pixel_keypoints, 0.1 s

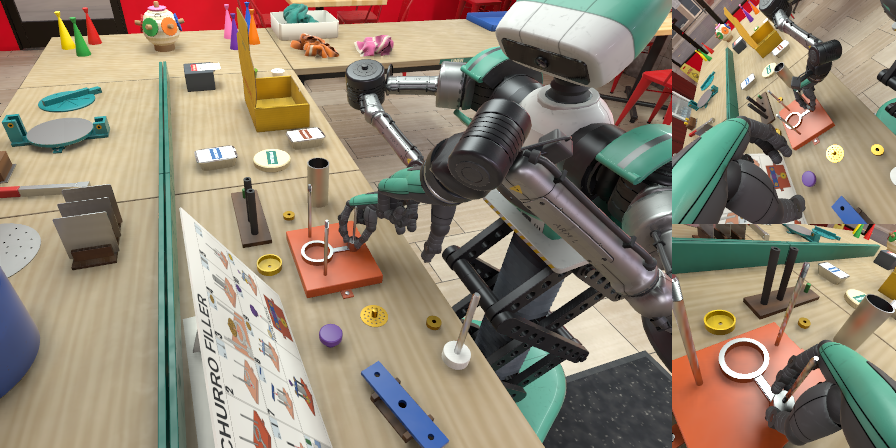R 38 34 983, -26 89 39, -75 -44 50, 19, tips 18 30 124, 24 58 124, 8 71 127, -9 40 59, -22 40 54. L 108 19 585, -3 78 62, 33 59 -73, 45, tips 15 -17 124, 23 -77 125, 6 -77 125, -10 -40 66, -21 -39 59. Base. Camera 690, 4 -78 -62

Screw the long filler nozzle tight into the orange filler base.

R527445510529526506505514505t497490500i500517501m499502499r499501505l500500502 L594401501592543498567495504t500501500i500500500m500499500r500500500l500500500 B500500500
